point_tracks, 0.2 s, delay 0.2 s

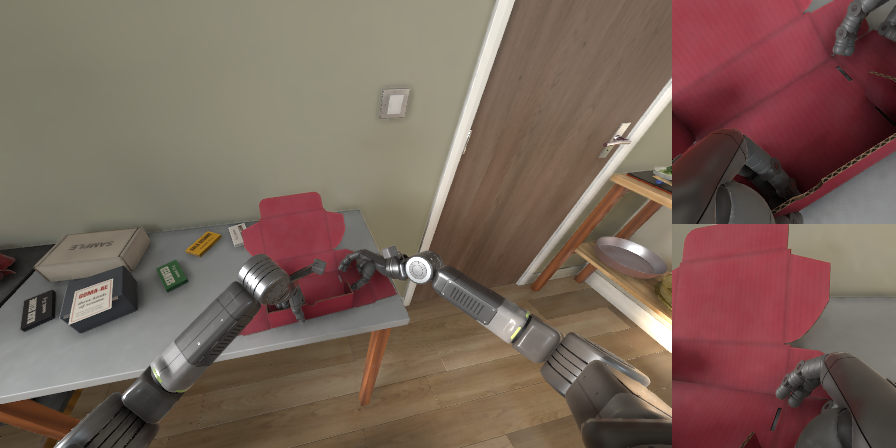R 33 152 706, -71 64 31, -25 -63 73, 57, tips 14 12 124, 23 83 125, 6 84 125, -10 40 66, -21 39 59. L -88 230 627, 26 88 40, 20 35 -91, 0, tips 15 -33 124, 22 -46 123, 5 -46 121, -10 -43 56, -22 -42 51. Base. Head -14 37. Camera 1390, 1 -77 -63
0: (378.5, 250.9, 0.669)
1: (350.6, 287.2, 0.678)
2: (342.8, 266.0, 0.734)
3: (0.014, 0.012, 0.124)
4: (0.023, 0.083, 0.125)
5: (0.006, 0.084, 0.125)
6: (-0.010, 0.040, 0.066)
7: (-0.021, 0.039, 0.059)
10: (284.2, 275.9, 0.579)
11: (300.7, 316.3, 0.618)
12: (300.1, 310.9, 0.636)
13: (0.015, -0.033, 0.124)
14: (0.022, -0.046, 0.123)
15: (0.005, -0.046, 0.121)
16: (-0.010, -0.043, 0.056)
17: (-0.022, -0.042, 0.051)
base: (0.000, 0.000, 0.000)
head: (-0.239, 0.644)

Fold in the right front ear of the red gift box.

0: (363.5, 260.3, 0.645)
1: (335.1, 299.1, 0.652)
2: (327.7, 273.9, 0.714)
3: (0.015, 0.005, 0.124)
4: (0.024, 0.084, 0.125)
5: (0.006, 0.085, 0.125)
7: (-0.021, 0.039, 0.060)
10: (284.8, 280.5, 0.586)
11: (300.8, 320.7, 0.623)
12: (300.2, 315.3, 0.642)
13: (0.017, -0.051, 0.118)
14: (0.022, -0.043, 0.122)
15: (0.005, -0.044, 0.121)
16: (-0.010, -0.042, 0.056)
